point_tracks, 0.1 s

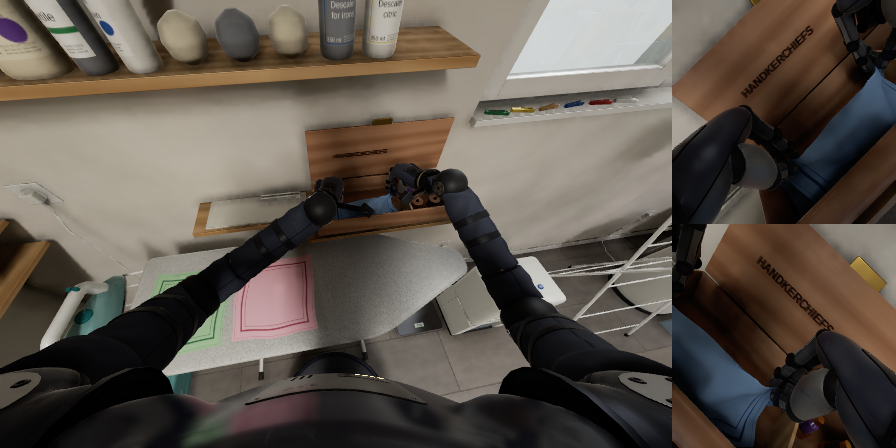R 176 -113 724, -15 32 93, -44 -87 23, 0, tips 15 34 123, 23 46 124, 6 42 123, -10 43 56, -22 41 51. L 4 -70 694, 5 30 95, -13 95 -29, 0, tips 16 -38 125, 25 -50 125, 6 -49 126, -10 -43 56, -22 -42 51. Base. Head 0 54. Camera 1603, 0 -58 -81
0: (406.1, 167.3, 0.612)
1: (391.2, 190.6, 0.722)
2: (388.1, 185.4, 0.727)
3: (0.015, 0.034, 0.123)
4: (0.023, 0.046, 0.124)
5: (0.006, 0.042, 0.123)
6: (-0.010, 0.043, 0.056)
7: (-0.022, 0.041, 0.051)
10: (334.3, 181.7, 0.580)
11: (335.7, 203.3, 0.691)
12: (336.6, 197.3, 0.697)
13: (0.016, -0.038, 0.125)
14: (0.025, -0.050, 0.125)
15: (0.006, -0.049, 0.126)
16: (-0.010, -0.043, 0.056)
17: (-0.022, -0.042, 0.051)
base: (0.000, 0.000, 0.000)
head: (0.000, 0.949)

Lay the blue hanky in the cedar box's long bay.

0: (406.0, 167.4, 0.613)
1: (391.1, 190.7, 0.723)
2: (388.0, 185.6, 0.728)
3: (0.016, 0.042, 0.121)
4: (0.022, 0.042, 0.122)
5: (0.005, 0.041, 0.123)
10: (333.9, 181.5, 0.582)
11: (335.4, 203.1, 0.693)
12: (336.3, 197.2, 0.699)
13: (0.016, -0.051, 0.121)
14: (0.022, -0.043, 0.123)
15: (0.005, -0.043, 0.122)
16: (-0.011, -0.043, 0.057)
17: (-0.022, -0.042, 0.052)
